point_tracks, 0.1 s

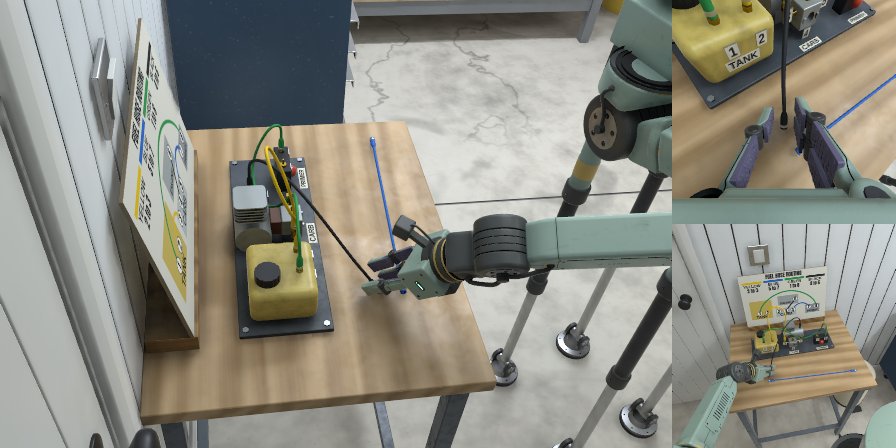R 66 84 1071, -58 23 78, 50 -66 56, 26. Base. Camera 845, 5 -71 -70
0: (431.6, 263.5, 0.977)
1: (370.6, 288.3, 1.058)
2: (384.6, 267.1, 1.084)
base: (0.000, 0.000, 0.000)

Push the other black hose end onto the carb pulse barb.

0: (428.3, 265.1, 0.983)
1: (367.6, 289.1, 1.064)
2: (381.6, 268.0, 1.090)
